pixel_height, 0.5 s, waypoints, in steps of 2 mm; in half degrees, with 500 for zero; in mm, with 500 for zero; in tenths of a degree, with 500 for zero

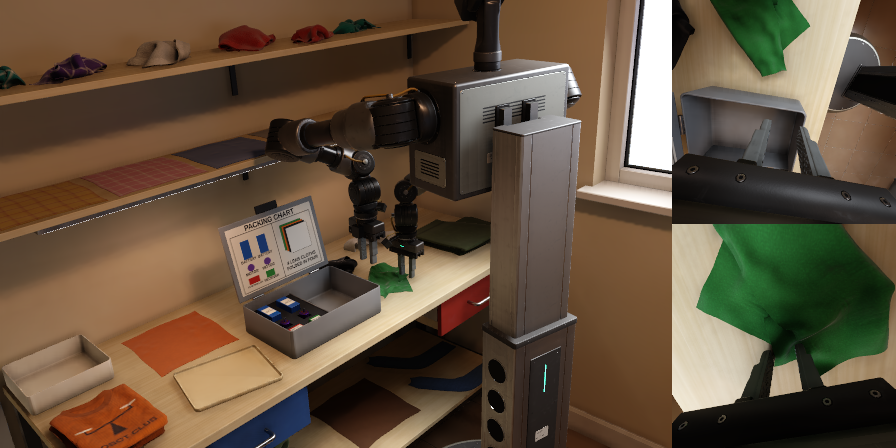R 174 952 1944, -1 100 1, -74 -2 67, 30. L 42 794 1741, 0 100 0, 63 0 -77, 34. Base. Camera 1746, -3 36 93, 100 7 0

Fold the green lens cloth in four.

R405272396500500500490 L367256476 B500500500
